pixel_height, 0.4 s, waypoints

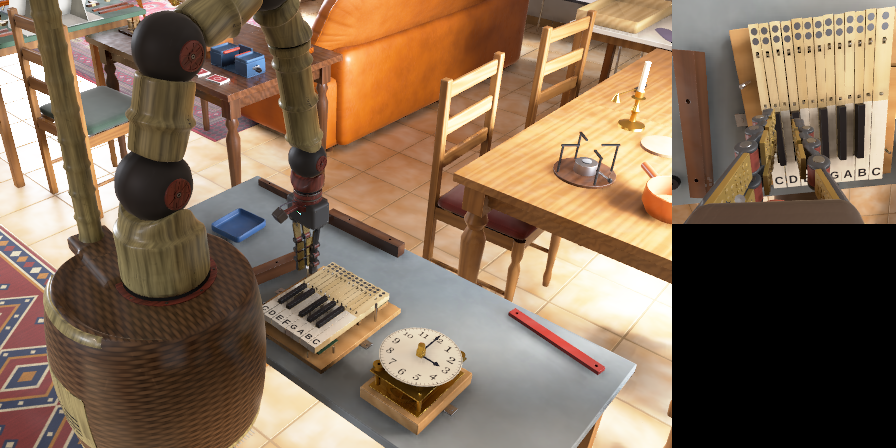R -46 973 1331, 1 100 0, 69 0 -73, 18. Base. Camera 1095, 1 54 84, 100 -2 0

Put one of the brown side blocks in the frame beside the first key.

R275239107500513500527 B500500500
